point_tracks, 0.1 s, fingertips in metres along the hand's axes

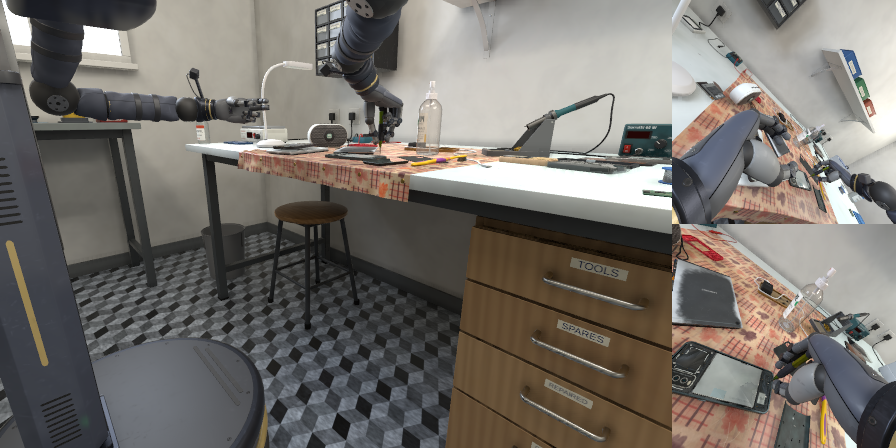R 112 -219 861, 8 90 44, 75 -34 56, 16, tips 15 32 124, 24 63 126, 6 62 125, -10 40 66, -21 39 60. L -229 -357 1012, 85 15 -50, -53 25 -81, 35, tips 15 -22 124, 24 -72 125, 6 -72 125, -10 -40 66, -22 -39 59. Base. Camera 856, 0 -96 -29
0: (378.1, 85.7, 0.808)
1: (374.4, 137.9, 0.851)
2: (384.1, 135.1, 0.871)
3 thumb: (0.015, 0.032, 0.124)
4 index: (0.024, 0.063, 0.126)
5 middle: (0.006, 0.062, 0.125)
6 ring: (-0.010, 0.040, 0.066)
7 little: (-0.021, 0.039, 0.060)
10: (230.0, 104.1, 1.072)
11: (251.3, 102.7, 0.989)
12: (264.4, 103.4, 1.034)
13 thumb: (0.015, -0.022, 0.124)
14 index: (0.024, -0.072, 0.125)
15 middle: (0.006, -0.072, 0.125)
16 ring: (-0.010, -0.040, 0.066)
17 little: (-0.022, -0.039, 0.059)
base: (0.000, 0.000, 0.000)

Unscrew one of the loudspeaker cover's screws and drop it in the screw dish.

0: (374.6, 89.1, 0.816)
1: (372.4, 140.7, 0.858)
2: (385.1, 138.1, 0.868)
3 thumb: (0.015, 0.031, 0.124)
5 middle: (0.006, 0.063, 0.125)
7 little: (-0.022, 0.040, 0.059)
10: (230.4, 104.3, 1.073)
11: (251.8, 103.0, 0.991)
12: (264.8, 103.7, 1.035)
13 thumb: (0.016, -0.022, 0.124)
14 index: (0.024, -0.071, 0.125)
17 little: (-0.021, -0.039, 0.059)
